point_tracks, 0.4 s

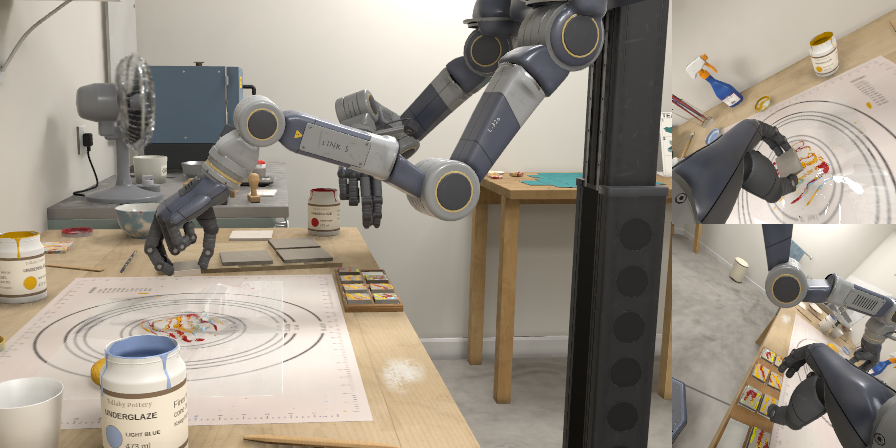R 62 -9 1357, 3 100 4, 1 4 -100, 49, tips 15 15 125, 24 79 126, 6 79 126, -10 40 66, -21 39 60. L -220 57 1116, 1 95 31, 96 -9 25, 33, tips 15 -24 124, 24 -72 125, 7 -72 125, -10 -43 56, -22 -42 51. Base. Camera 1206, 0 -99 -17
0: (367.8, 150.8, 1.352)
1: (368.5, 217.5, 1.391)
2: (370.6, 218.8, 1.323)
3: (0.015, 0.015, 0.125)
4: (0.024, 0.079, 0.126)
5: (0.006, 0.079, 0.126)
6: (-0.010, 0.040, 0.066)
7: (-0.021, 0.039, 0.060)
10: (179.5, 182.9, 1.078)
11: (203.7, 259.9, 1.123)
12: (166.9, 263.7, 1.109)
13: (0.015, -0.024, 0.124)
14: (0.024, -0.072, 0.125)
15: (0.007, -0.072, 0.125)
16: (-0.010, -0.043, 0.056)
17: (-0.022, -0.042, 0.051)
base: (0.000, 0.000, 0.000)

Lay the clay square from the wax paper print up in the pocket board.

0: (348.2, 140.3, 1.404)
1: (355.9, 207.5, 1.407)
2: (353.6, 197.2, 1.340)
3: (0.015, 0.014, 0.125)
5: (0.006, 0.078, 0.126)
10: (204.3, 167.4, 1.097)
11: (226.5, 231.6, 1.171)
12: (201.6, 236.7, 1.162)
13: (0.016, -0.036, 0.121)
14: (0.023, -0.065, 0.123)
15: (0.006, -0.066, 0.123)
16: (-0.010, -0.042, 0.056)
